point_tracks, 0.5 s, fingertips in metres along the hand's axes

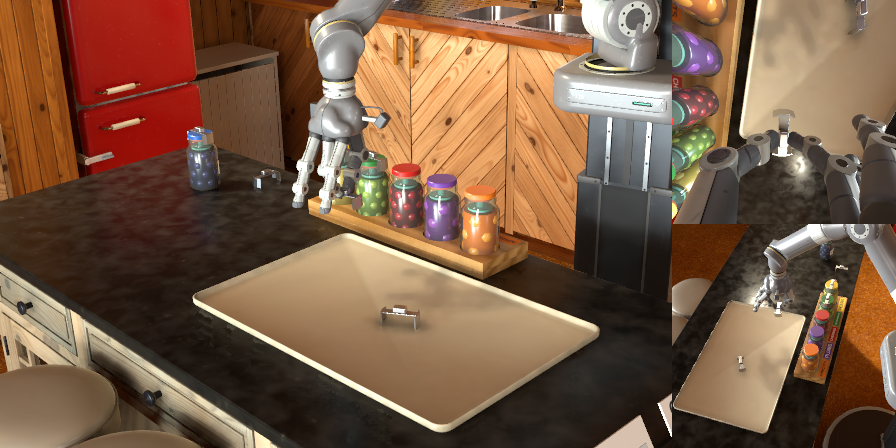R 14 -73 1861, 4 93 38, -59 32 -74, 8, tips 0 -17 175, 30 97 175, 0 14 178, -30 98 175. Base. Camera 816, -5 -92 -38
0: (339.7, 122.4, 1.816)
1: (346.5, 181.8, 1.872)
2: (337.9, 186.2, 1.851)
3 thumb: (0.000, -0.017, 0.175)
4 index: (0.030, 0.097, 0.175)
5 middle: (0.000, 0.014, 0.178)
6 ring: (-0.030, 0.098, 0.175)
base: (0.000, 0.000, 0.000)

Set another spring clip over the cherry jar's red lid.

0: (370.3, 90.6, 1.866)
1: (376.1, 149.8, 1.918)
2: (369.2, 152.6, 1.905)
3 thumb: (0.000, 0.000, 0.168)
4 index: (0.030, 0.096, 0.176)
5 middle: (0.000, -0.014, 0.164)
6 ring: (-0.030, 0.097, 0.176)
